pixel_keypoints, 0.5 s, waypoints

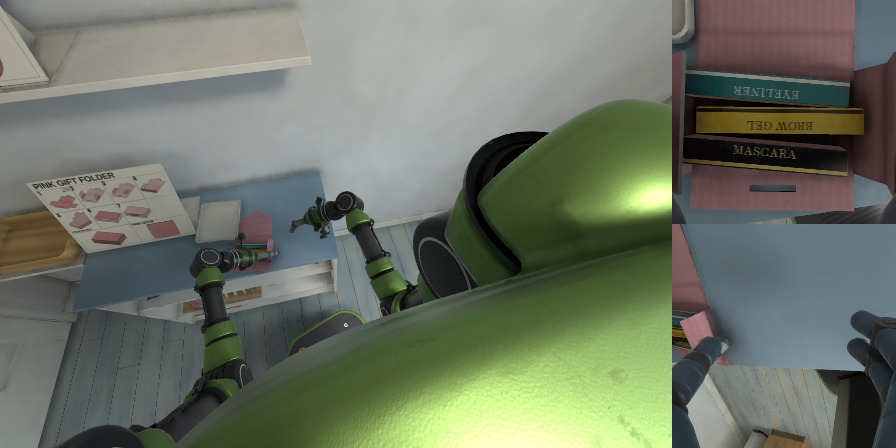R -107 30 894, -38 44 81, 93 14 35, 100, tips 0 -59 146, 12 58 147, -12 58 147. L -322 110 927, -3 -5 100, 100 2 3, 126, tips 0 89 136, 12 -92 135, -12 -91 136. Base. Camera 893, 0 -46 -89

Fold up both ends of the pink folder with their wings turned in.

R481488500457507502485513498t500500500i500499500m500500500 L407549497437542497399540497t500495504i500514509m500506504 B500500500
